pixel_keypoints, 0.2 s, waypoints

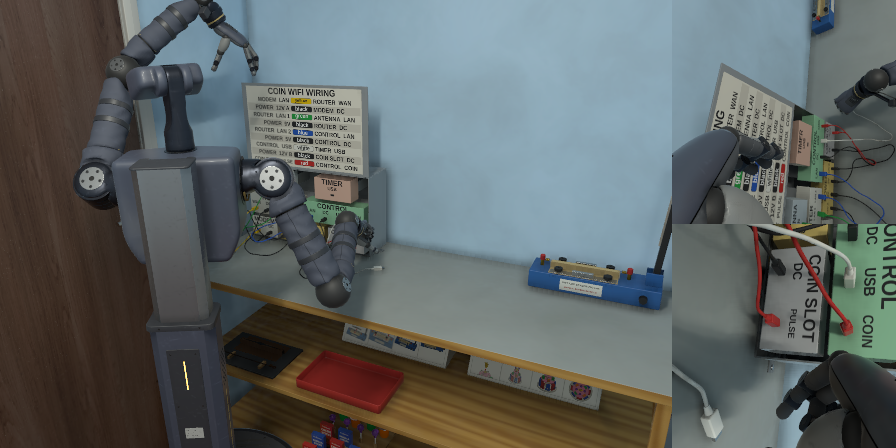R 126 82 1929, 69 57 45, -31 -33 89, 15, tips 15 26 124, 16 68 125, 6 43 74, -10 40 66, -21 39 59. L -308 -467 1712, -13 87 48, -98 -6 -18, 96, tips 15 12 123, 21 -106 124, 4 -106 125, -13 -107 122, -28 -104 102. Base. Camera 1599, -3 -94 -35

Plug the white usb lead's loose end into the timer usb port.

R512509504539542500534535505t501499500i500500500m500500500r500500500l500500500 L400208500379266500417272500t500500500i500500500m500500500 B500500500
